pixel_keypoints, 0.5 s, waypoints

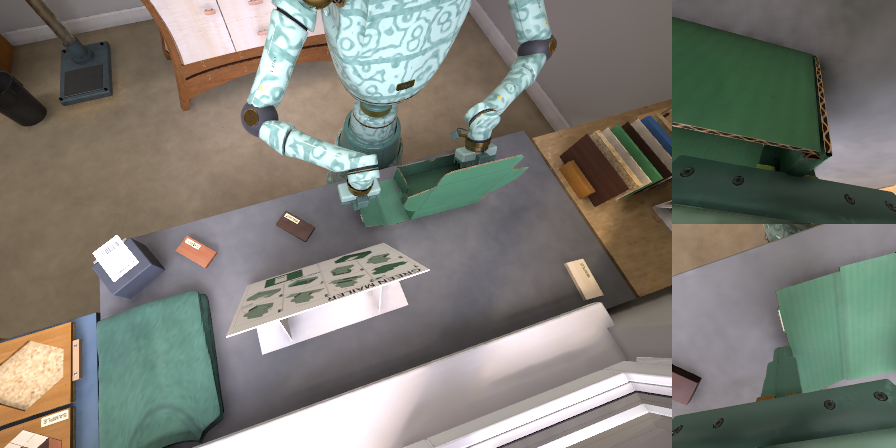R 62 -56 922, -1 38 93, 97 -23 11, 0. L 435 -138 973, 13 76 64, 96 -25 10, 9. Base. Camera 872, 0 -37 -93

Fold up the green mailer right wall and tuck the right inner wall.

R537430468529462473535459472 L637387510634437505629439506 B500500500
